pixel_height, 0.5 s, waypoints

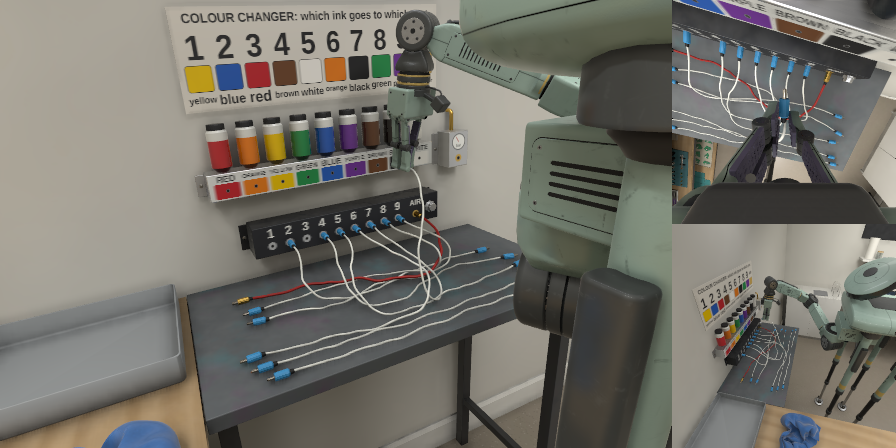R 133 163 830, -10 99 11, 79 1 61, 12. Base. Camera 416, -3 33 94, 100 8 0

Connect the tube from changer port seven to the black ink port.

R411157245501528499488 B500500500
